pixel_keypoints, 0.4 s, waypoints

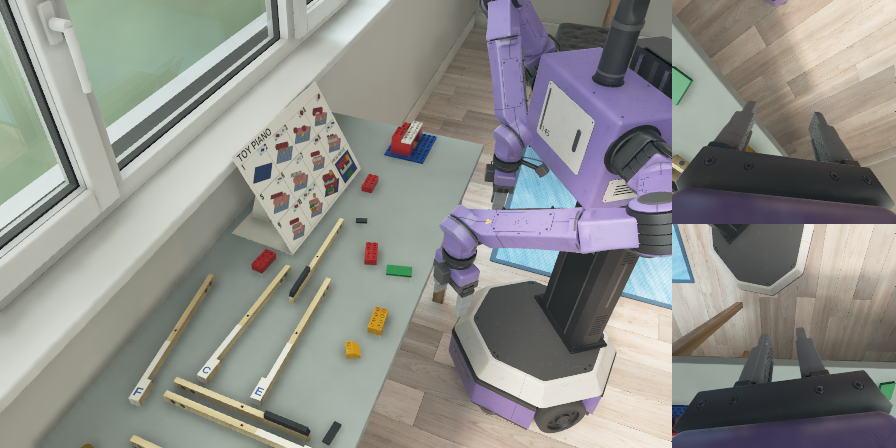R 425 -53 1492, 1 75 66, -19 65 -73, 32. L 253 165 1248, 1 75 66, 43 60 -68, 70. Base. Camera 1763, -1 -75 -66

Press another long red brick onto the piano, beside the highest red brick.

R667413500659459500659478500 L620551500624630500601588501 B515500502
